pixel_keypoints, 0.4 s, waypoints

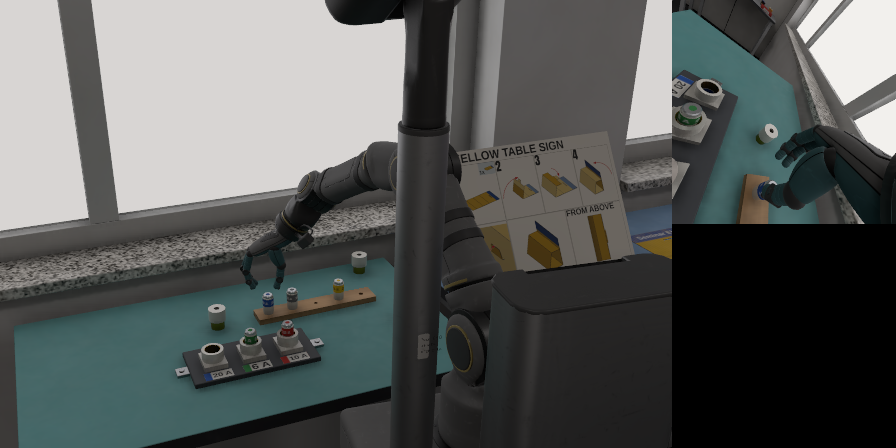R -136 113 1497, 1 92 39, -98 -6 16, 32, tips 13 17 104, 20 62 105, 5 62 106. Base. Camera 792, -1 -92 -40

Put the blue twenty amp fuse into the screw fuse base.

R429496513443582513420579512t500500500i500500500m500500500 B500500500
